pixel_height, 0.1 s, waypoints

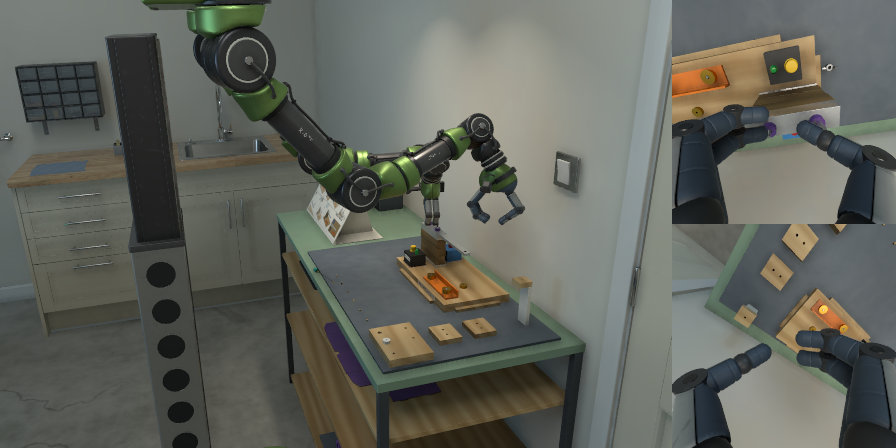R 378 501 1372, -4 100 3, -87 -5 49, 24, tips 0 -21 129, 12 20 130, -12 20 131. L 270 614 1699, 0 100 0, -1 0 100, 27, tips 0 21 128, 12 -23 130, -12 -23 131. Base. Camera 778, -1 34 94, 100 3 0

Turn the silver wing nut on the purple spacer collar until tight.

R492222277499500499501t500500500i500500500m500501500 L425222162500501500502t500501500i500500500m500500500 B500501500
